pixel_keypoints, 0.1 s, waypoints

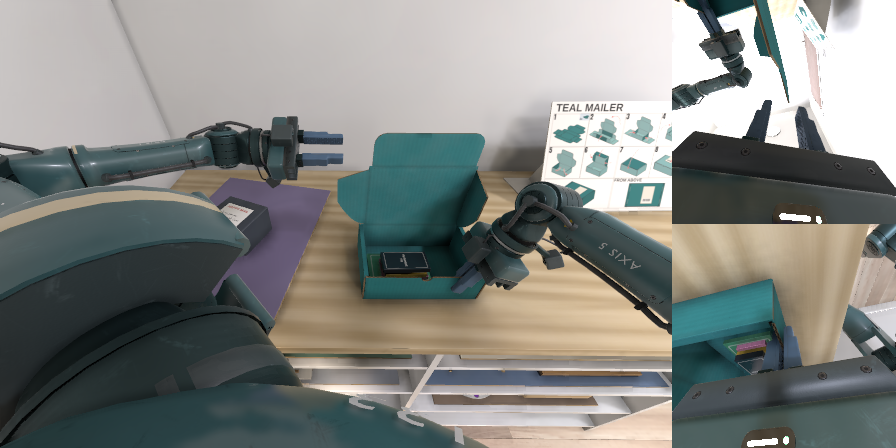R 239 119 507, -33 71 63, 0 66 -75, 3. L 1 -141 483, 100 1 2, 0 -93 37, 34. Base. Head 47 41. Camera 474, 0 -75 -66

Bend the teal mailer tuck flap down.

R663531507618586501621596510 L450383505513372518514398493 B500499500 E499500
